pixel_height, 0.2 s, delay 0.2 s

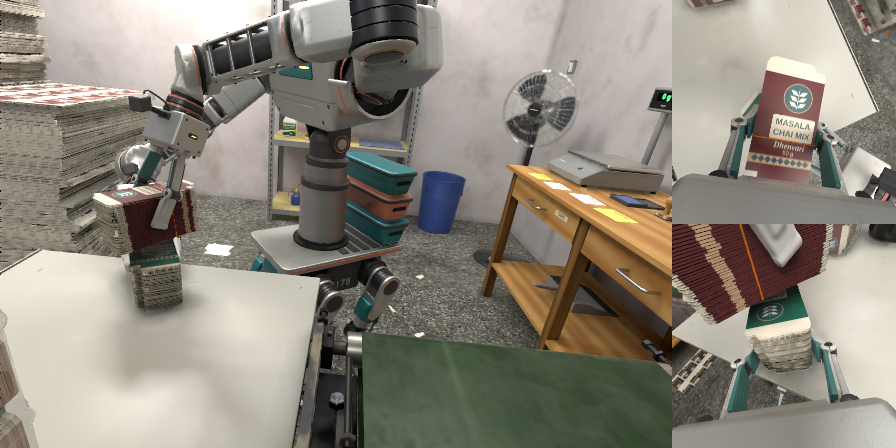R -334 387 677, 41 50 -76, -88 0 -48, 75. L -309 265 625, -26 90 -35, -80 0 60, 75. Camera 413, 3 38 92, 100 -9 0

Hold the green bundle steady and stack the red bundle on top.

R152257026500500500490 L147216137500500500491
